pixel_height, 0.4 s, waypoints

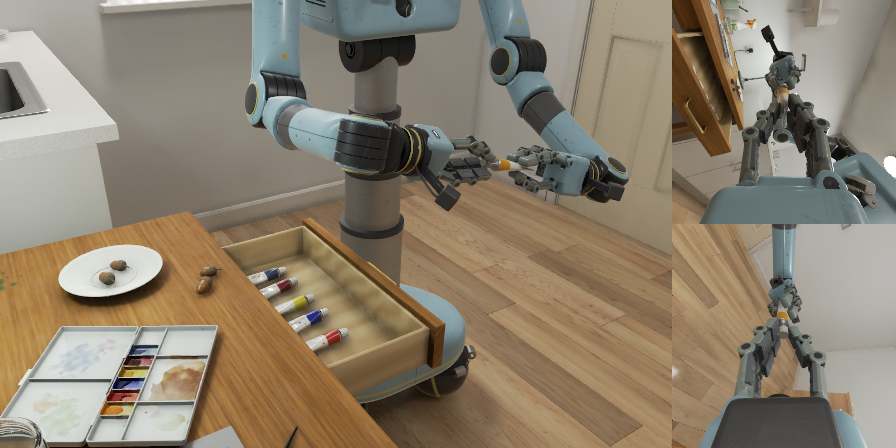R 226 333 864, 84 29 47, 41 -89 -19, 12. L 293 356 903, -83 -29 -47, 22 -95 21, 10. Camera 589, 0 45 89, 100 0 0

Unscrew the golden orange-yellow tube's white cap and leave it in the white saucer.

R422175248534525535488 L517166232500500500498
